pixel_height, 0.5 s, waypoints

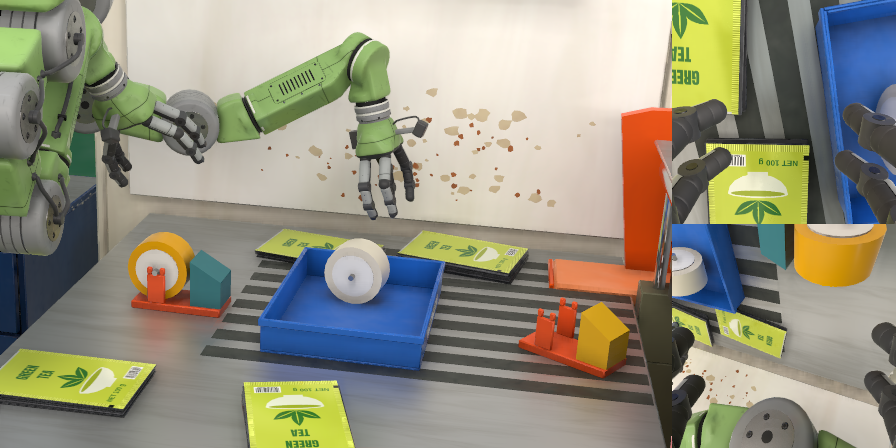R -255 480 1683, 42 82 38, -91 37 19, 116, tips 19 -67 147, 18 66 147, -18 66 147, -18 -66 147. L 120 588 1851, 25 97 -7, -36 2 -93, 75, tips 18 46 146, 18 -45 146, -18 -45 146, -18 45 146. Camera 721, 1 32 95, 100 -4 0

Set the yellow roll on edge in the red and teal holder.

done
